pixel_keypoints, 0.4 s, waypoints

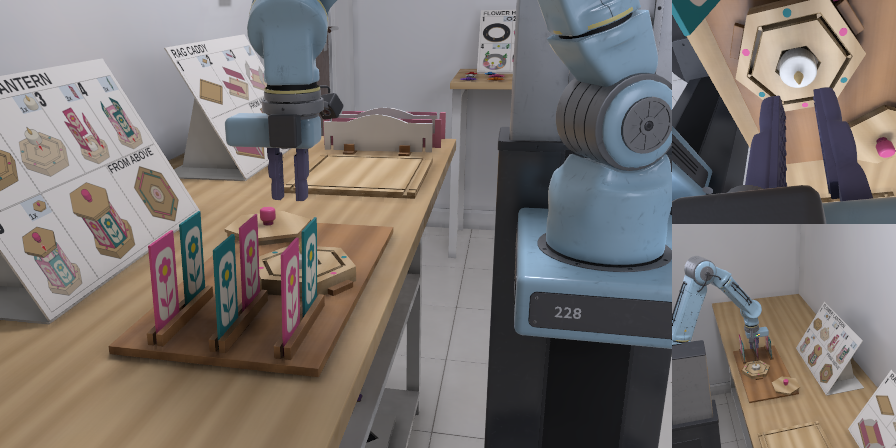R -46 -41 805, 3 95 32, -97 -5 24, 18. Camera 356, -3 -95 -32

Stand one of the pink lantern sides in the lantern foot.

R411298423435463427403461428
